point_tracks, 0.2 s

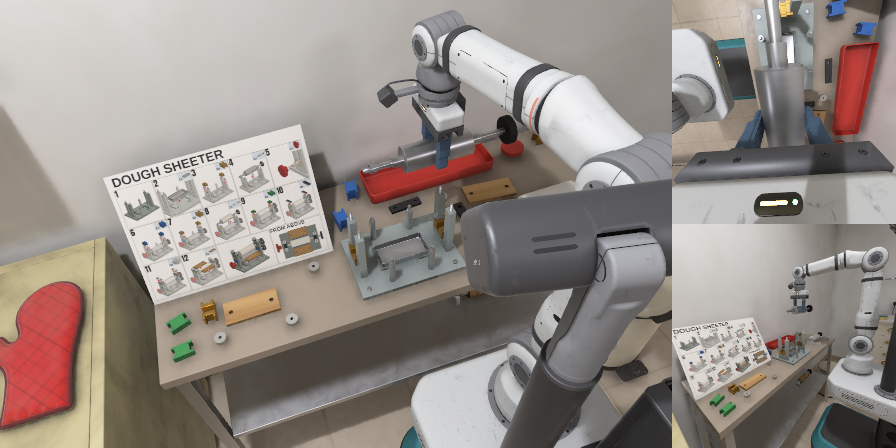R 181 -132 933, 11 65 75, -29 -71 65, 49. Base. Camera 1697, -10 -65 -75
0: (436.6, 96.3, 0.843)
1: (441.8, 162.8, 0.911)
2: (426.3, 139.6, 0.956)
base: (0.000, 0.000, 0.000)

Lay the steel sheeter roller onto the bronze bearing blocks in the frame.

0: (415.7, 117.7, 0.873)
1: (420.8, 178.9, 0.944)
2: (408.7, 158.9, 0.982)
